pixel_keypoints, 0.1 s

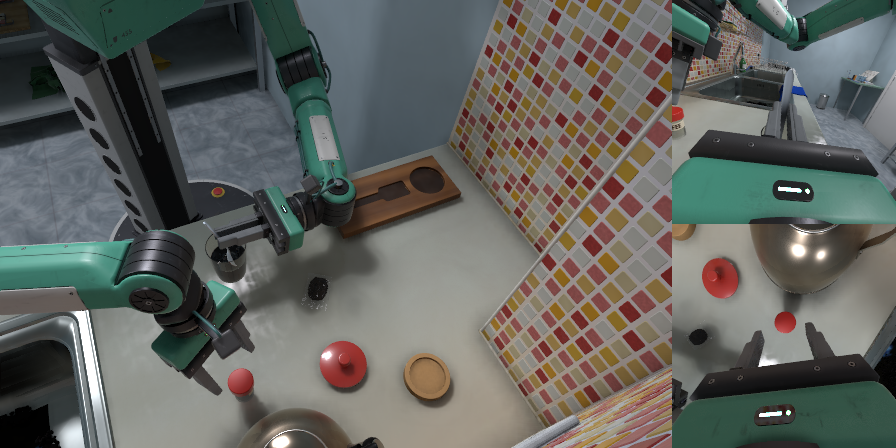R -150 199 649, 23 70 68, -53 67 -52, 62. L -184 21 749, -87 30 -39, -47 -74 49, 10. Base. Camera 755, 7 -58 -81

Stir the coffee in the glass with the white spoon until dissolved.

R357635500412672500374743500 L453479508384502506389518510 B500500500
